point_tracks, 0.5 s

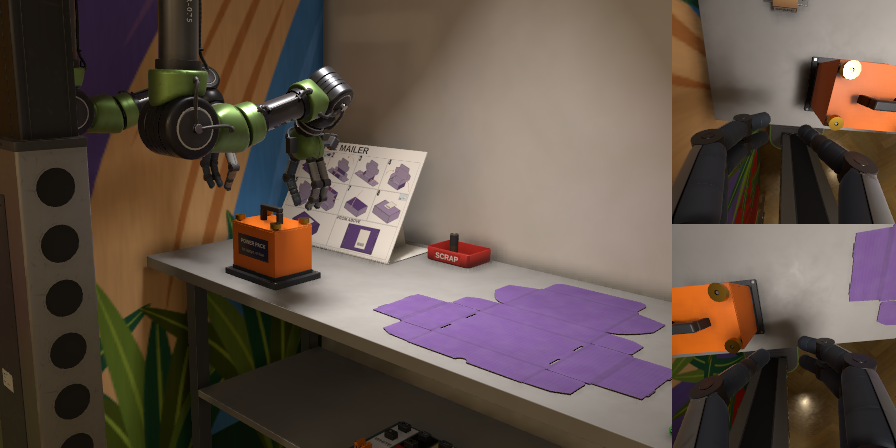R -64 -50 1486, 0 98 22, 70 16 -70, 31, tips 0 -24 145, 12 24 147, -12 23 147. L -272 -99 1696, -1 97 23, 70 17 -70, 31, tips 0 24 145, 12 -23 146, -12 -24 146. Base. Camera 1285, 1 -98 -22
0: (303.9, 141.3, 1.459)
1: (296.1, 197.4, 1.504)
2: (312.4, 200.8, 1.468)
3: (0.000, -0.024, 0.145)
4: (0.012, 0.024, 0.147)
5: (-0.012, 0.023, 0.147)
10: (219.0, 130.6, 1.669)
11: (226.9, 182.7, 1.678)
12: (214.3, 180.0, 1.713)
13: (0.000, 0.024, 0.145)
14: (0.012, -0.023, 0.146)
15: (-0.012, -0.024, 0.146)
base: (0.000, 0.000, 0.000)

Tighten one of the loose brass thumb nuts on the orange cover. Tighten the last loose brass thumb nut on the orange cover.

done
